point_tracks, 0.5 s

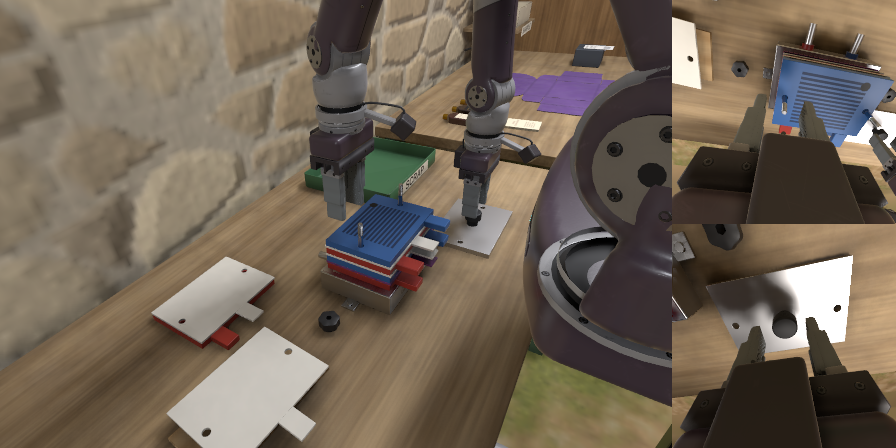R 278 -40 833, 7 83 55, 55 -49 68, 50. L 15 -32 635, 6 83 55, 55 -48 68, 41. Base. Camera 1324, -6 -83 -56
0: (481.1, 147.2, 0.767)
1: (467.9, 211.2, 0.809)
2: (479.1, 195.2, 0.857)
10: (341.1, 127.0, 0.570)
11: (355.2, 193.7, 0.656)
12: (333.8, 211.6, 0.615)
base: (0.000, 0.000, 0.000)

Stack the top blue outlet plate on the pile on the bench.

0: (481.2, 147.2, 0.767)
1: (467.9, 211.2, 0.809)
2: (479.1, 195.2, 0.857)
10: (422.1, 112.8, 0.602)
11: (425.9, 177.9, 0.688)
12: (410.1, 194.1, 0.647)
